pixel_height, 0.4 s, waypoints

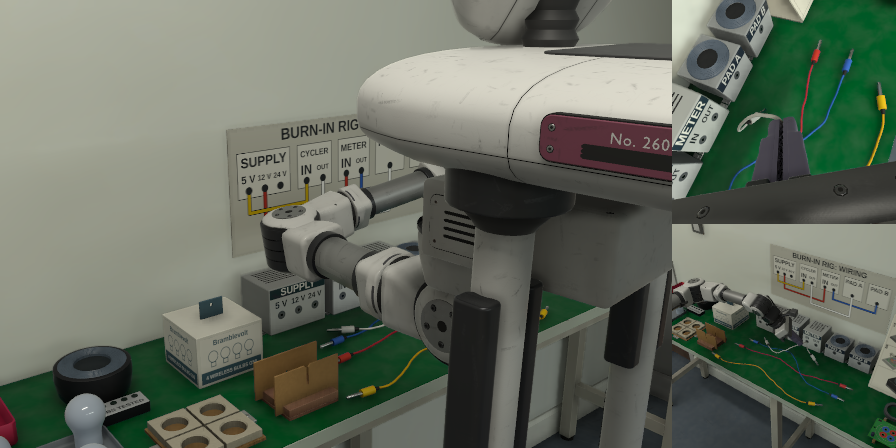R 258 458 1399, 19 76 62, 95 1 -31, 2. Base. Camera 637, 0 29 96, 100 0 0

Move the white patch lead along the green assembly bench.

R476291078500486499498
